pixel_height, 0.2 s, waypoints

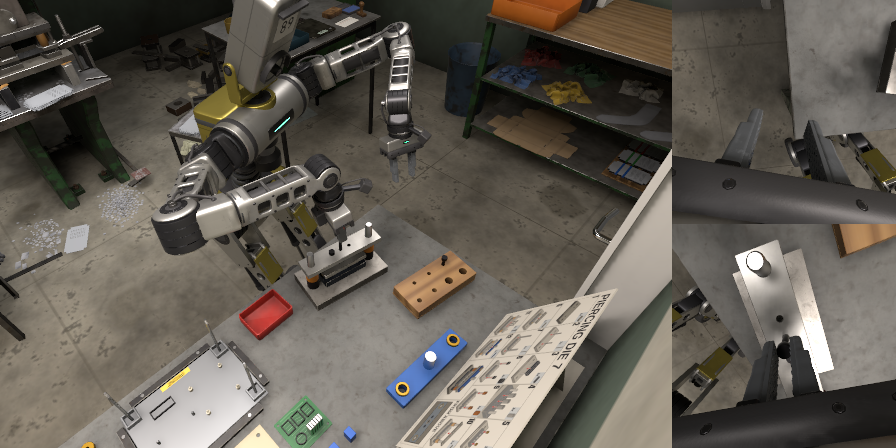R -14 769 692, 16 98 8, 46 0 -89, 14. L 165 792 933, 12 97 -22, -89 1 -45, 43. Base. Camera 935, -2 73 69, 100 3 0

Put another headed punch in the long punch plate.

R339238149500500500493 B500500500
